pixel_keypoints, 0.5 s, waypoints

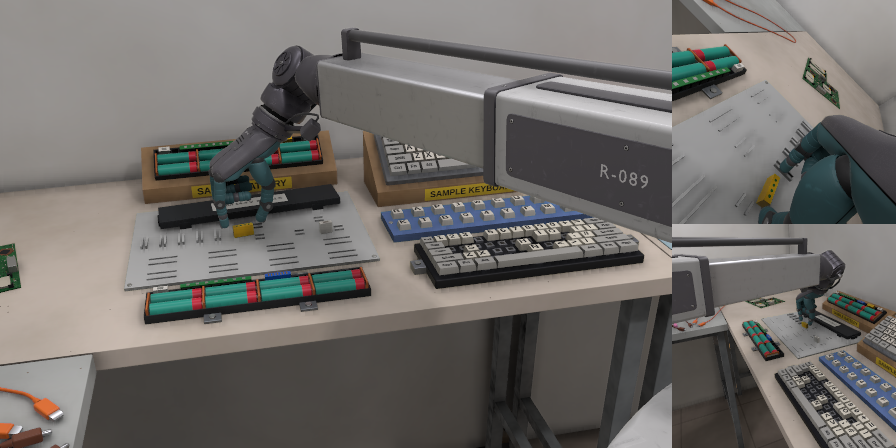R -142 -11 1091, 4 89 45, -95 17 -26, 21, tips 15 20 122, 15 75 123, 6 36 87, -8 31 78, -18 32 70. Base. Camera 494, -4 -89 -44

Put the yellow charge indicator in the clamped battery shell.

R399387504418494503394500505t500503500i500497500m500501500r500500500l500500500 B500500500
